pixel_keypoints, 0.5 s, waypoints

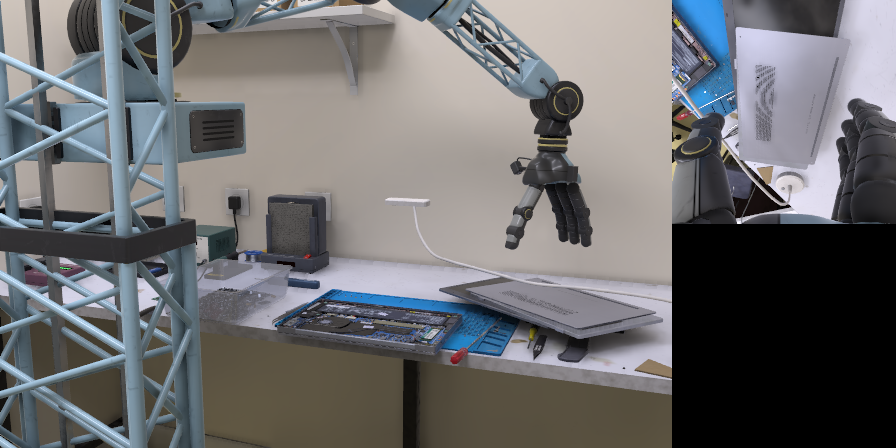R 434 27 1469, -4 99 14, 86 -4 51, 152, tips 0 -92 176, 30 91 178, 0 90 178, -30 91 178. Camera 458, -1 -98 -17

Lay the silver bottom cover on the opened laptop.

R722483518686570520745564515t500500500i500500500m500499500r500500500
